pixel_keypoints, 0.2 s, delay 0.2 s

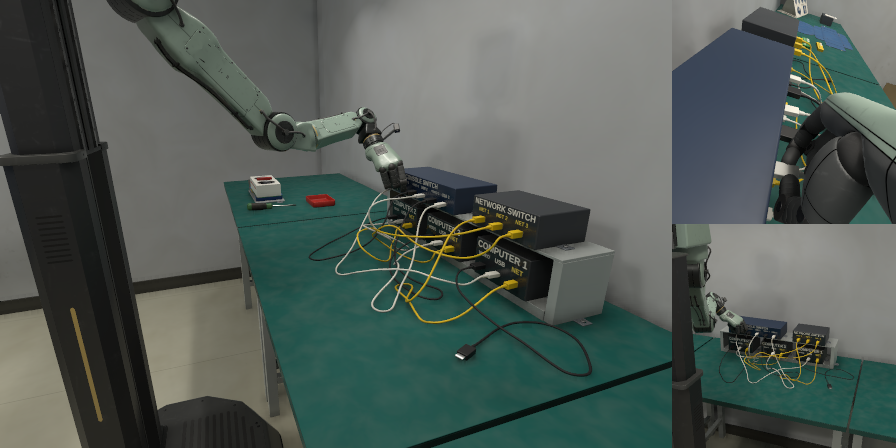R 200 -100 1181, 34 89 30, 14 27 -95, 0, tips 17 44 127, 24 71 130, 8 54 76, -14 52 68. Base. Camera 1211, -2 -95 -30

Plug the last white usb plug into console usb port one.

R555395505564448506566449506t509524486i505475484m500500500r500500500 B500500500
